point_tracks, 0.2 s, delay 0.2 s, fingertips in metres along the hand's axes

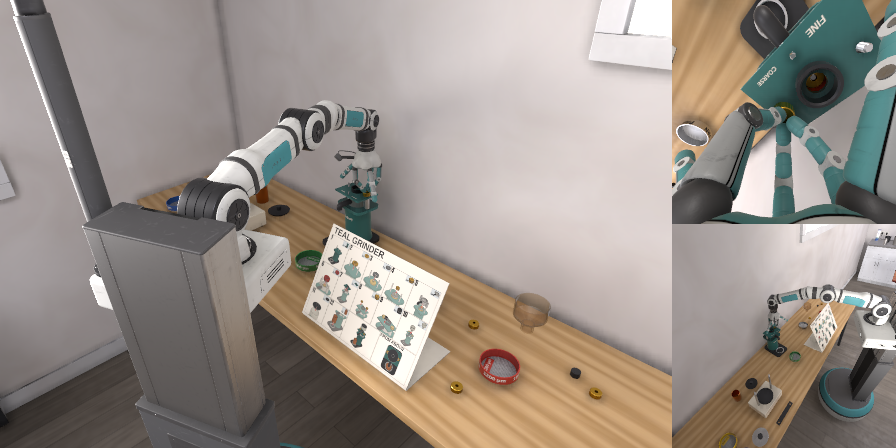R 110 -128 1670, 4 86 51, 88 -27 38, 5, tips 0 -10 146, 112 -37 129, 7 8 146, -7 8 146, -113 -37 129. Base. Camera 983, -4 -86 -51
0: (365.3, 155.9, 1.609)
1: (362.6, 188.1, 1.665)
2: (368.7, 186.4, 1.674)
3 thumb: (0.000, -0.010, 0.146)
4 index: (0.112, -0.037, 0.129)
5 middle: (0.007, 0.008, 0.146)
6 ring: (-0.007, 0.008, 0.146)
7 little: (-0.113, -0.037, 0.129)
base: (0.000, 0.000, 0.000)

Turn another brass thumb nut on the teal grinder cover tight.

0: (365.4, 157.5, 1.611)
1: (361.8, 188.3, 1.676)
2: (369.4, 189.2, 1.667)
3 thumb: (0.000, -0.012, 0.147)
4 index: (0.113, -0.037, 0.129)
5 middle: (0.004, 0.012, 0.147)
6 ring: (-0.006, 0.009, 0.146)
